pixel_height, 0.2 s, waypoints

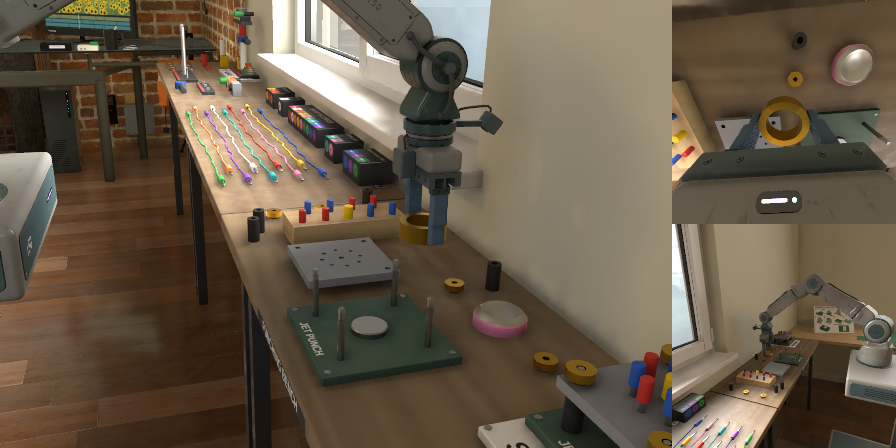R 129 334 881, 1 100 0, 30 0 -96, 66. Base. Camera 428, 1 35 94, 100 -2 0

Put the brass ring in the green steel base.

R411221116500500500490 B500500500
